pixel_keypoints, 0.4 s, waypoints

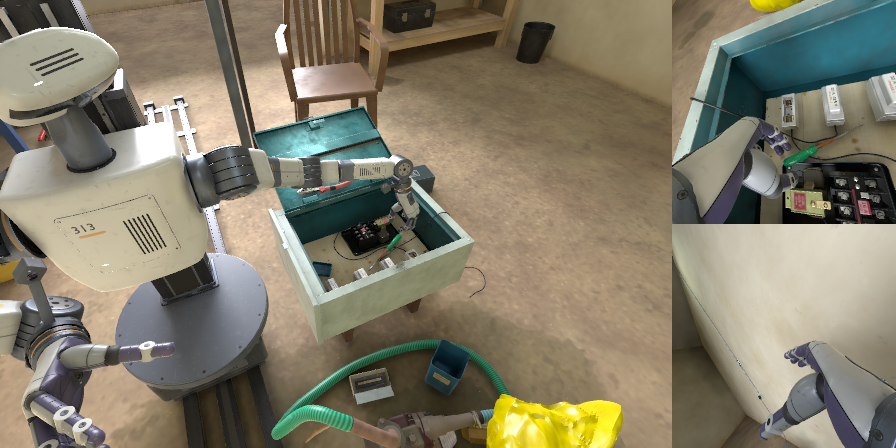R -209 171 355, 100 2 -7, -8 36 -93, 96, tips 15 -12 123, 21 106 124, 4 106 125, -13 107 122, -28 104 102. L 221 1 1250, -30 60 74, -74 -64 22, 31, tips 15 -24 124, 24 -69 126, 7 -70 126, -10 -41 66, -22 -39 59. Base. Camera 1200, -2 -70 -71

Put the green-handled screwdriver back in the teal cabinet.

R190735500 L572480518552502517565518516t500499501i500500500m500501500r500500500l500500500 B500500500
